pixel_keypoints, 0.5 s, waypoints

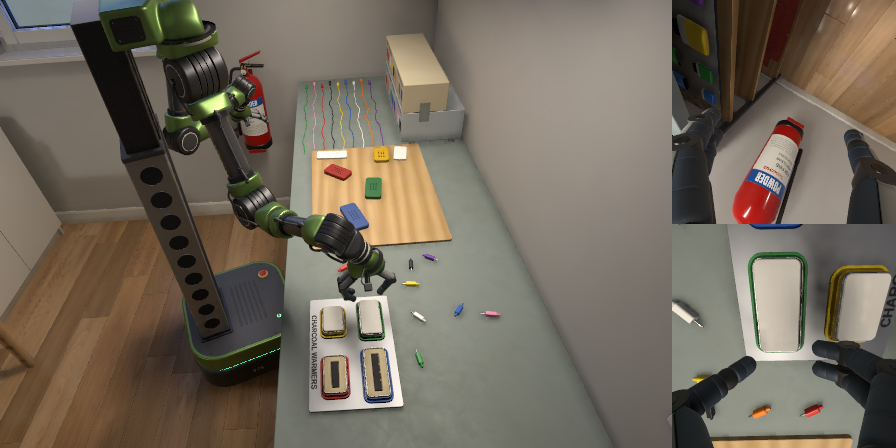R 78 182 1128, 5 75 66, -99 11 -5, 54, tips 0 -36 133, 12 35 134, -12 35 134. L -376 -427 1932, 22 35 91, -87 49 3, 126, tips 0 75 145, 12 -74 147, -12 -74 147. Base. Camera 1813, -6 -74 -67

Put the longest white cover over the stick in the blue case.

R514463634527503636503519616t500501500i500500500m500500500 L403332500 B500500500
